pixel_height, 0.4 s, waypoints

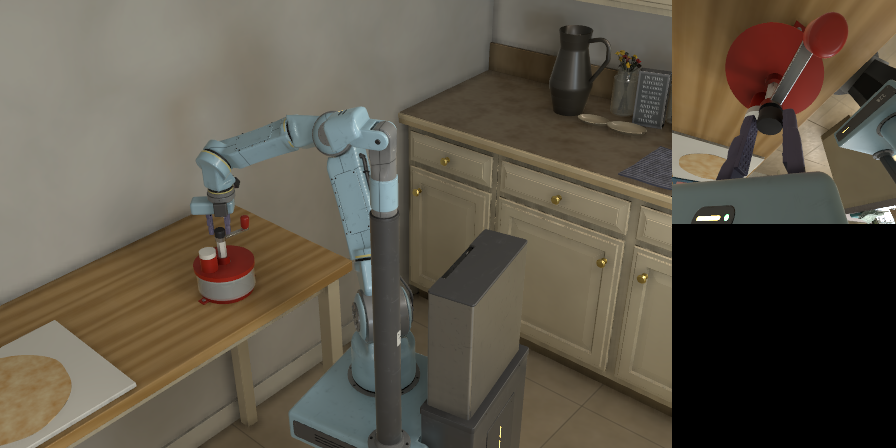R -328 1041 1786, -1 100 0, 100 1 0, 30. Base. Camera 1222, -2 50 86, 100 5 0

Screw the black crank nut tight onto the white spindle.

R225228180500501500470 B500500500
